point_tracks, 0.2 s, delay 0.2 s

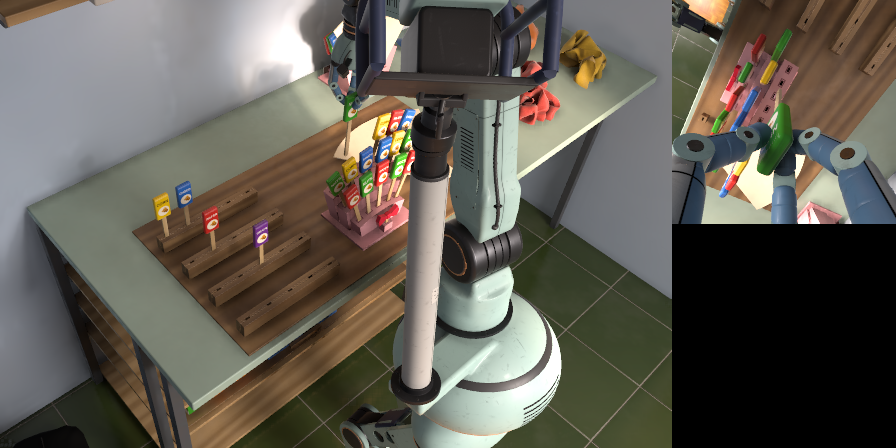R 28 -263 1461, -9 73 68, -68 -54 49, 5, tips 0 -19 146, 6 3 146, -5 3 146. Base. Camera 1242, 6 -68 -73
0: (354.7, 46.3, 1.379)
1: (352.6, 100.5, 1.455)
2: (344.3, 95.0, 1.467)
3: (0.000, -0.019, 0.146)
4: (0.006, 0.003, 0.146)
5: (-0.005, 0.003, 0.146)
base: (0.000, 0.000, 0.000)

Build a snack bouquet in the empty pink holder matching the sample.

0: (369.9, 61.6, 1.448)
1: (367.9, 112.6, 1.524)
2: (359.5, 107.0, 1.537)
3: (0.000, -0.004, 0.139)
4: (-0.012, -0.006, 0.134)
5: (0.013, -0.008, 0.132)
